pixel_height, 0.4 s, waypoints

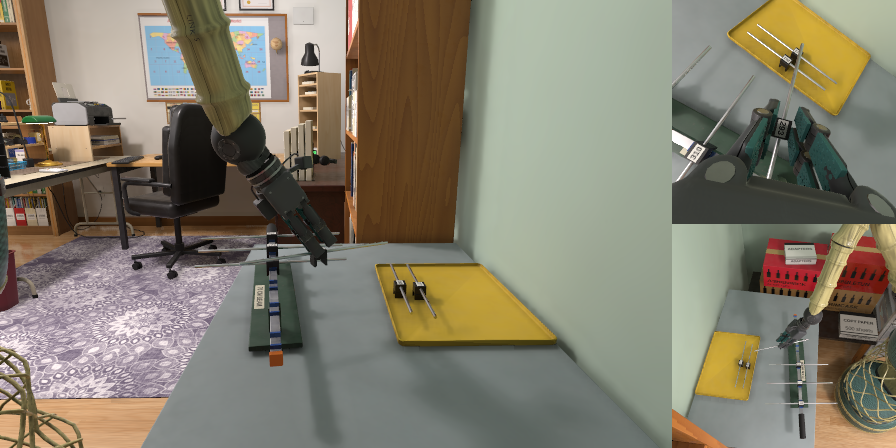R -34 225 752, 53 81 23, 39 0 -92, 23. Camera 383, 0 25 97, 100 0 0

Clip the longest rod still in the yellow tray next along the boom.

R275250144500527500477
